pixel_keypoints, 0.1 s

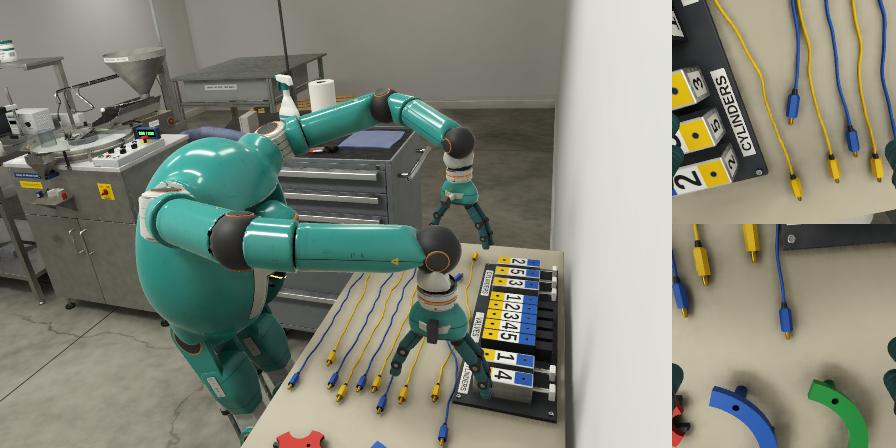R 169 248 848, 11 90 43, 92 7 -38, 126, tips 0 -75 146, 12 74 147, -12 74 147. L 305 28 1282, 10 91 40, -76 -19 62, 126, tips 0 75 145, 12 -74 147, -12 -74 147. Base. Camera 737, -10 -90 -43

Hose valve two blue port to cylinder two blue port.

R600636502561714501646737503t500506500i500494500m500494500 L621449501t500494500i500506500m500506500 B500500500
